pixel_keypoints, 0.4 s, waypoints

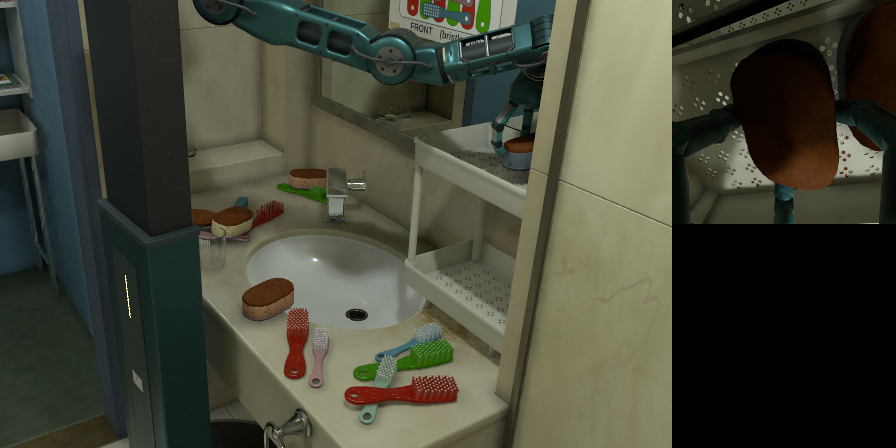R 366 -152 1383, -2 84 54, -22 52 -82, 81, tips 0 -44 153, 45 26 153, -43 25 153. Base. Camera 855, 3 -90 -43

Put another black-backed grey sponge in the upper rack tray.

R696318507686389502685419512t500503500i493496499m505498500 B500500500
